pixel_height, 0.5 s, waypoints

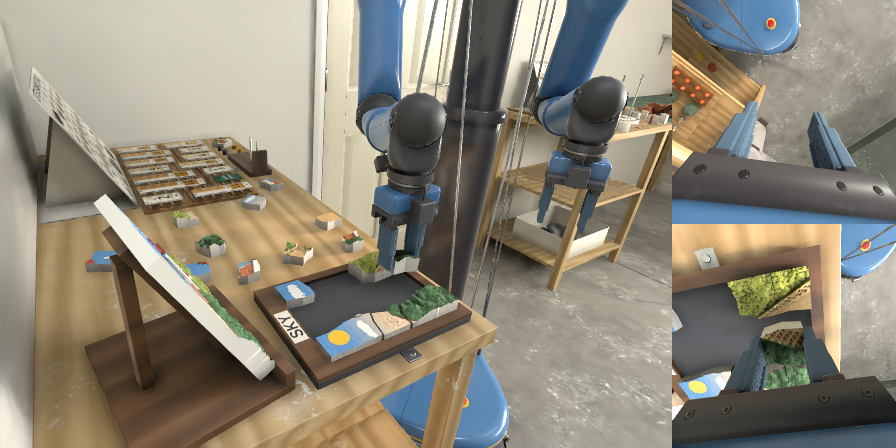R 120 347 593, -1 100 0, 85 0 53, 43. L 448 325 723, 0 100 0, 91 0 -41, 60. Base. Camera 416, 2 44 90, 100 -5 0

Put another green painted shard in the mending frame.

R417263069499500500490 L560218091499499500500 B500500500
